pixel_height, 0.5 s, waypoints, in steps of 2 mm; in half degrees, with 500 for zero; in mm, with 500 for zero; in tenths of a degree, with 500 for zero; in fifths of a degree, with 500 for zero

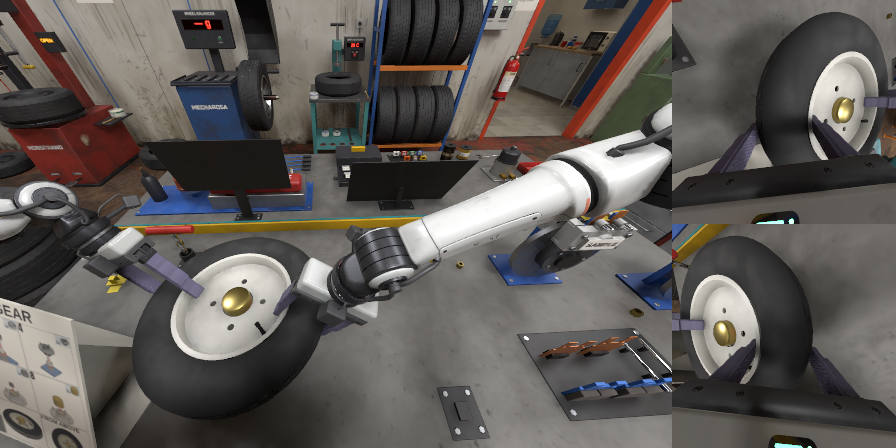R -66 445 200, -48 87 10, 85 49 -17, 92. L -336 444 254, 48 87 -10, 86 -49 -16, 92. Base. Head 0 43. Camera 1369, 0 68 73, 100 0 0

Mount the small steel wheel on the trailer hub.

R296315463500498501490 L186292463501500499490 B500500500
